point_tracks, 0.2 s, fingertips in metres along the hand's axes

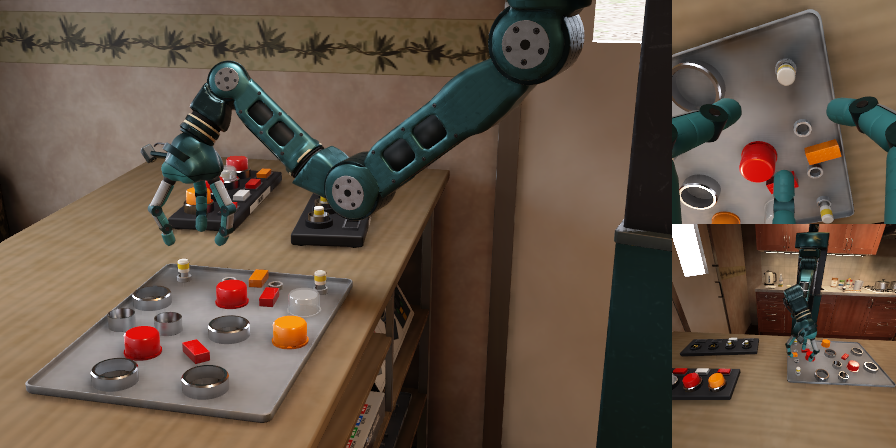R -225 13 1467, 1 95 31, 87 -16 47, 75, tips 0 -45 152, 40 23 153, -40 23 152. Base. Camera 1405, -1 -95 -31
0: (191.6, 158.7, 1.429)
1: (168.0, 235.8, 1.444)
2: (223.0, 226.0, 1.489)
3 thumb: (0.000, -0.045, 0.152)
4 index: (0.040, 0.023, 0.153)
5 middle: (-0.040, 0.023, 0.152)
base: (0.000, 0.000, 0.000)

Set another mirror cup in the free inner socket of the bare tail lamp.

0: (178.3, 168.5, 1.380)
1: (154.1, 248.3, 1.395)
2: (211.2, 237.5, 1.441)
3 thumb: (0.000, -0.046, 0.153)
4 index: (0.040, 0.023, 0.152)
5 middle: (-0.039, 0.023, 0.152)
